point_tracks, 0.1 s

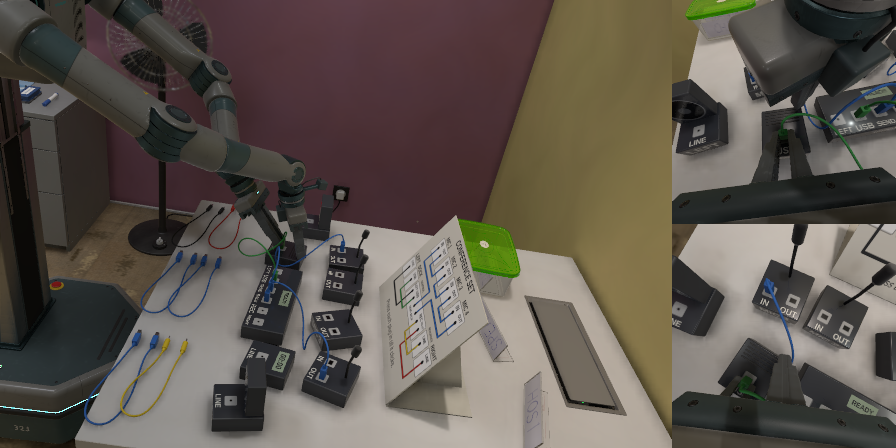R -97 82 1580, 9 84 54, 23 51 -83, 0. L -161 46 1618, 48 81 34, -19 48 -86, 15. Base. Camera 949, 15 -85 -51
0: (294.2, 216.1, 1.515)
1: (299.2, 250.8, 1.589)
2: (300.5, 254.8, 1.572)
10: (255.4, 204.6, 1.577)
11: (276.2, 242.6, 1.603)
12: (279.6, 236.4, 1.633)
base: (0.000, 0.000, 0.000)

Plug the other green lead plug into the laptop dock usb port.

0: (294.4, 216.3, 1.516)
1: (299.4, 251.0, 1.589)
2: (300.7, 255.0, 1.572)
10: (255.6, 205.8, 1.579)
11: (277.0, 242.5, 1.612)
12: (278.9, 238.9, 1.629)
